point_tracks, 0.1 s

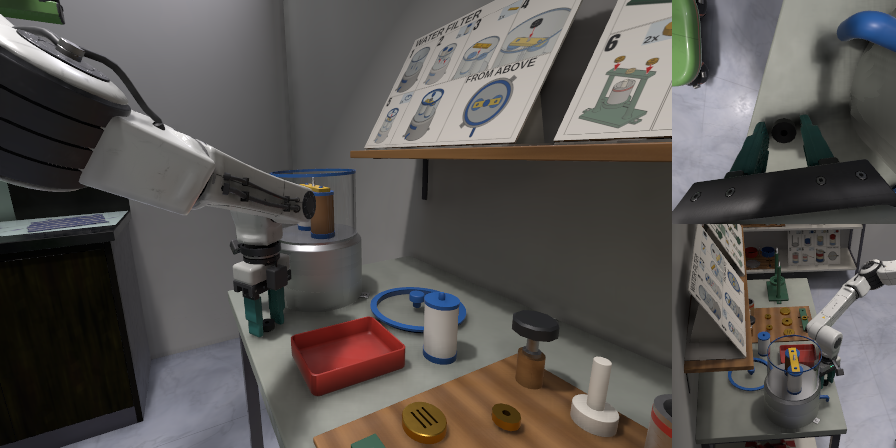R -128 182 611, 2 98 21, 57 -19 80, 42. Camera 321, -3 -98 -22
0: (261.1, 259.5, 0.585)
1: (252.8, 328.7, 0.586)
2: (277.7, 314.4, 0.636)

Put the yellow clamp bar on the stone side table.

0: (260.6, 251.6, 0.582)
1: (252.2, 321.2, 0.583)
2: (277.3, 307.4, 0.633)
